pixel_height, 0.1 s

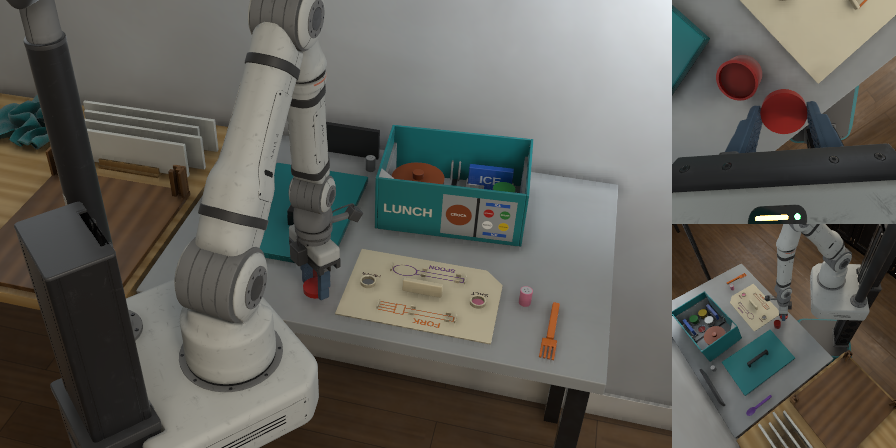R -55 1124 1243, 0 100 -1, 55 0 -84, 48. Base. Camera 1177, -1 62 79, 100 1 0

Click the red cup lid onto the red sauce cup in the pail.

R316260085500500500491 B500500500
